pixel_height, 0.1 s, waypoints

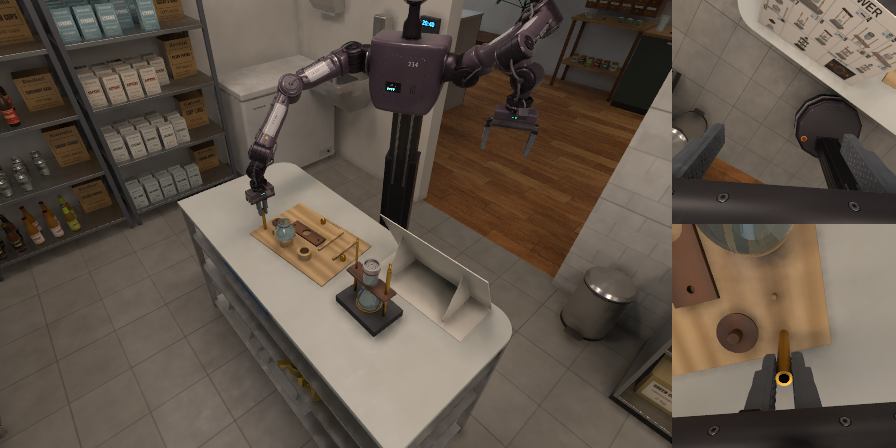R -310 983 1243, -1 100 0, -77 0 -64, 13. L 505 553 1005, 0 100 0, -94 0 35, 110. Base. Camera 1087, 0 65 76, 100 0 0

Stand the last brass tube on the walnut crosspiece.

R262209114500502500487 L504147535500500500500 B500500500
